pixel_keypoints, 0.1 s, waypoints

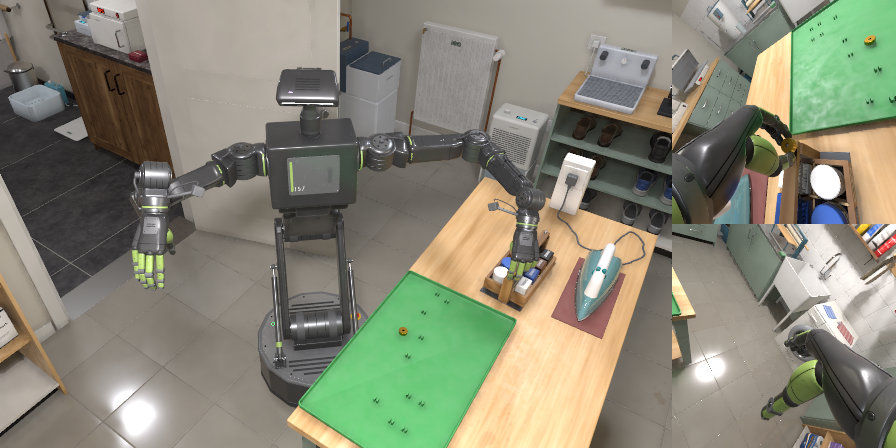R -412 105 1286, -1 77 64, -4 64 -77, 96, tips 15 -12 123, 21 106 124, 4 106 125, -13 107 122, -28 104 102. L 528 143 1592, 0 78 63, 20 -62 76, 18, tips 14 -31 124, 24 -66 126, 6 -63 125, -10 -41 58, -22 -41 53. Base. Camera 1256, 0 -77 -64

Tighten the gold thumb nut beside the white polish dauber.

R319507500336539500323589500t500500500 L683524500677568494672572506t499496499i499508498m500501500r499499499l501501501 B500500500
